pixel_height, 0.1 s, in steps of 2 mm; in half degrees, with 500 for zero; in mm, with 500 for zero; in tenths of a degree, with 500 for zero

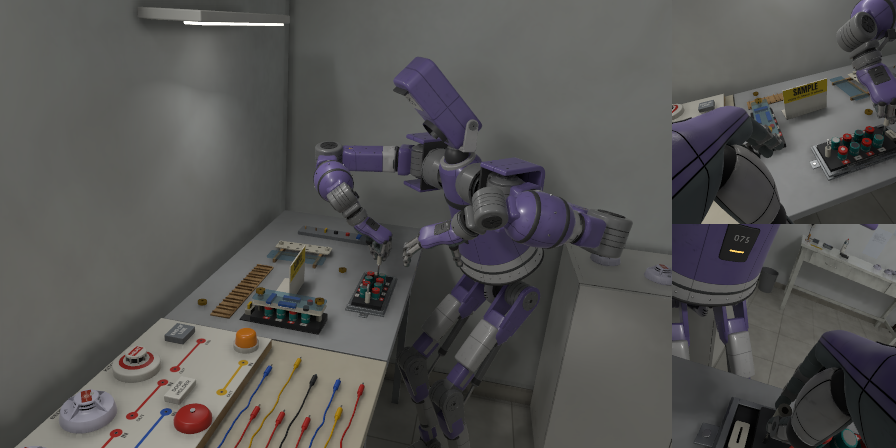R 167 667 1544, 12 97 19, 91 -3 -42, 2, tips 16 35 124, 16 58 125, 7 45 62, -11 43 55. L 258 520 1205, 11 91 41, 97 0 -25, 96, tips 15 12 123, 21 -106 124, 4 -106 125, -13 -107 122. Base. Camera 1582, 2 35 94, 100 -5 0

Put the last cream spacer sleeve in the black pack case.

R379260450500500500498t501508497i501491497m500500500r500500500 L433258531 B500500500
